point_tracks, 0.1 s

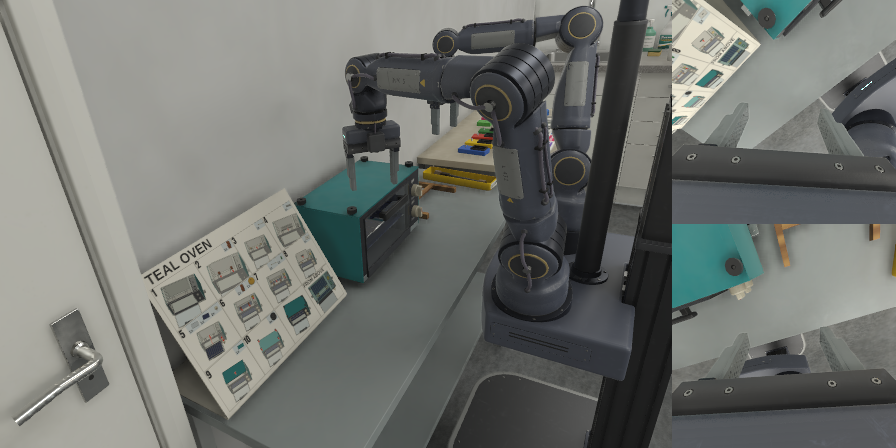R 309 -278 1333, 9 89 45, 70 -38 61, 80. L 81 -93 1007, 9 89 44, 98 -16 14, 79. Base. Camera 667, -9 -89 -45
0: (444.7, 81.9, 1.279)
1: (433.8, 129.7, 1.303)
2: (453.4, 120.9, 1.364)
10: (369.6, 124.7, 0.954)
11: (394.8, 176.3, 1.014)
12: (350.1, 183.4, 1.000)
base: (0.000, 0.000, 0.000)

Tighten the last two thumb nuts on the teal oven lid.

done
